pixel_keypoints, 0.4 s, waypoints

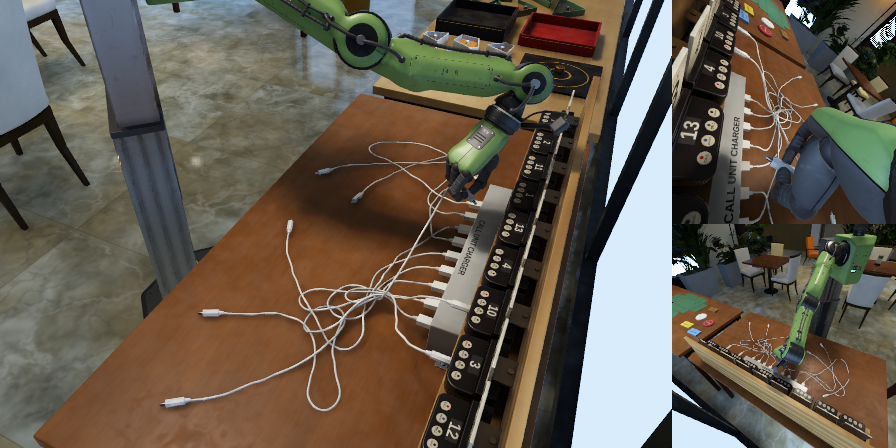R 236 -50 964, -4 70 71, -82 38 -42, 0, tips 18 35 106, 19 55 108, 7 45 62, -10 43 56. Base. Camera 1536, 1 -76 -65

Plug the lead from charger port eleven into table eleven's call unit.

R640339599644404593638416590t502517490i504483488m500500500r500499501
